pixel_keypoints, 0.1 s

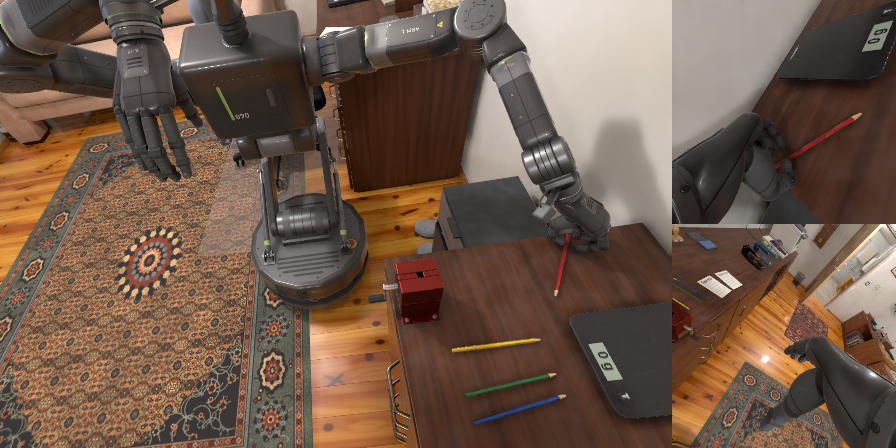R -217 -118 508, 14 61 78, 7 78 -62, 96, tips 15 -12 123, 21 106 124, 4 106 125, -13 107 122, -28 104 102. L 494 47 724, 14 60 79, -87 -31 39, 9, tips 17 -30 106, 18 -64 108, 6 -43 74, -10 -40 66, -21 -39 59. Camera 676, -14 -60 -79

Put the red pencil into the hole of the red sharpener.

R307263500 L755478501721527503739535499t500500500i500500500m500500501r500500501l500500500
